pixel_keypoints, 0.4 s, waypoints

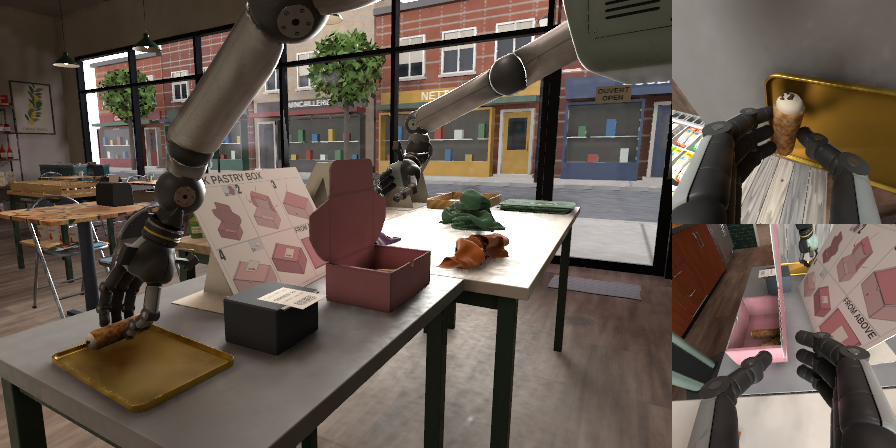R 139 -70 1153, -45 62 -64, -85 -7 53, 27, tips 0 -23 145, 23 22 146, 0 22 146, -23 22 146. L -346 160 727, -42 91 6, 75 38 -55, 25, tips 0 24 144, 23 -19 146, 0 -19 146, -23 -15 146. Base. Camera 1115, -1 -99 -17

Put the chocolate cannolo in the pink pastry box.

R568421500561459498543458502t500500500i500500500m500500500r500500500 L347500494317601503310588497t500488496i500507497m500505499r500505498 B500500500
